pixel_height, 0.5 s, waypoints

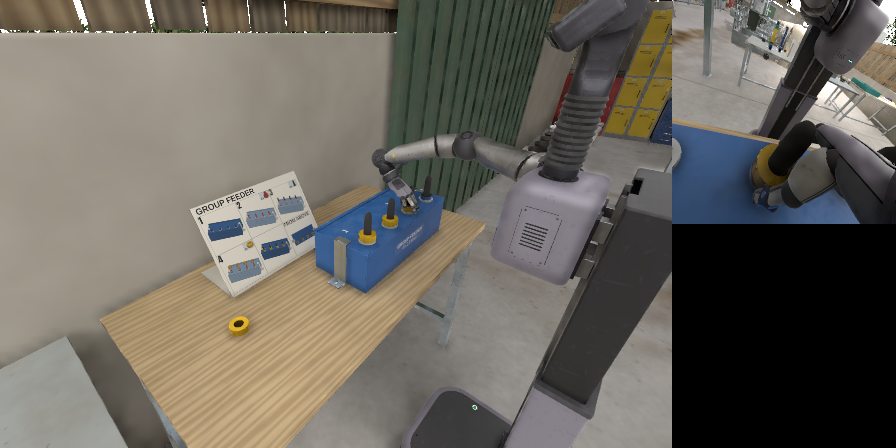R 266 541 1059, 35 93 13, 35 0 -94, 59, tips 13 3 105, 20 75 105, 5 75 105, -8 34 55. Base. Camera 713, 0 50 86, 100 0 0

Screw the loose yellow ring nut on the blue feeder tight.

R409205173501363500501i500500500m500500500r500500500 B500500500
